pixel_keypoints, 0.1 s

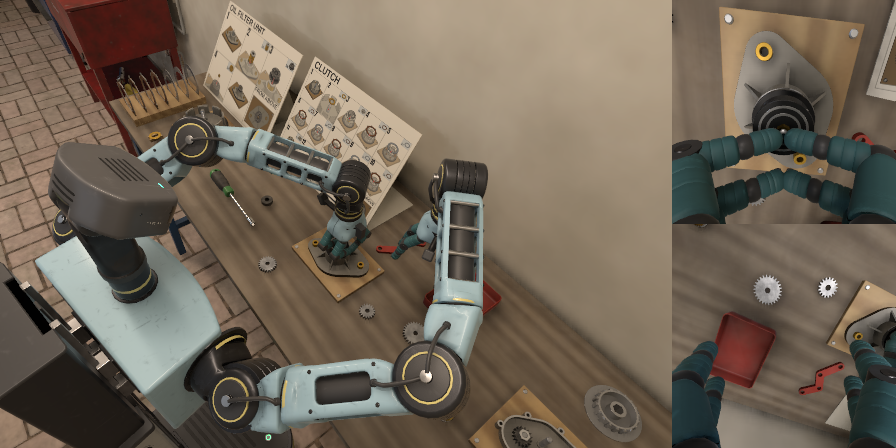R 187 74 827, -5 64 76, -88 -39 27, 112, tips 19 -66 131, 19 66 131, -19 66 131, -19 -66 131. L 19 61 979, -5 64 77, 74 -49 46, 1, tips 19 8 108, 19 -9 108, -19 -6 107, -19 6 107. Base. Camera 850, 5 -64 -76

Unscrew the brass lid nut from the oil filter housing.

R607496500624575500562534500t500500500i500500500m500500500r500500500 L508490499510538498499541500t500504500i500495500m500496500r500504500 B500500500
